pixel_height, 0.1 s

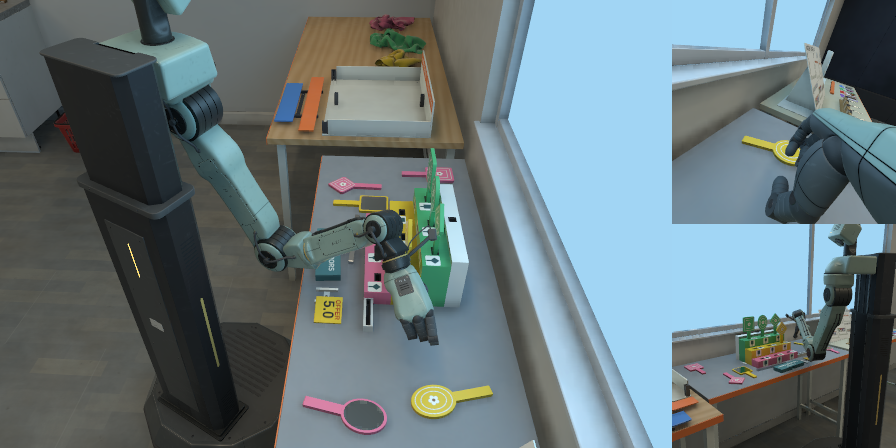R 208 899 733, 37 93 -8, 4 -10 -99, 21, tips 22 29 129, 23 84 130, 8 52 89, -13 48 79. Base. Camera 994, 0 63 78, 100 1 0

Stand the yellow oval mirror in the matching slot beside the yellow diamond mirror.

R443348084500496514500t500500500i500500500m500500500r500500499 B500500500
